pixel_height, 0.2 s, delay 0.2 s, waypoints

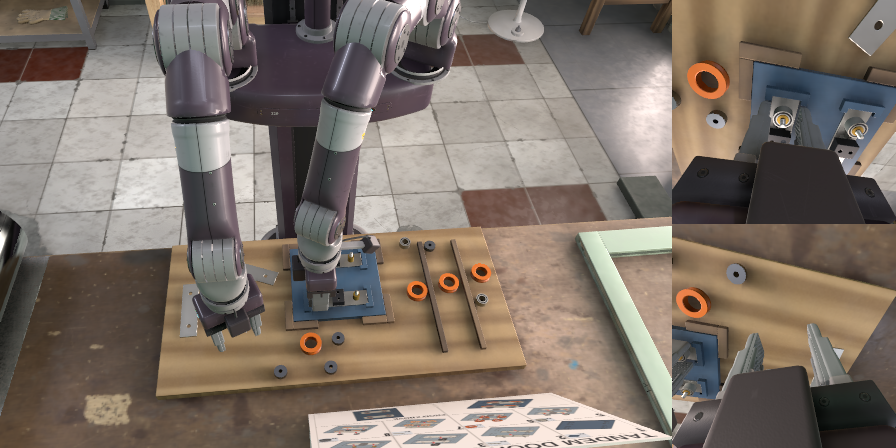R -141 812 402, 1 100 0, -88 1 -47, 52. L -6 852 500, 0 100 0, -9 0 100, 30. Base. Camera 899, 2 79 62, 100 -3 0

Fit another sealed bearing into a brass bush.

R236332087 L319291059499500500499 B500500500
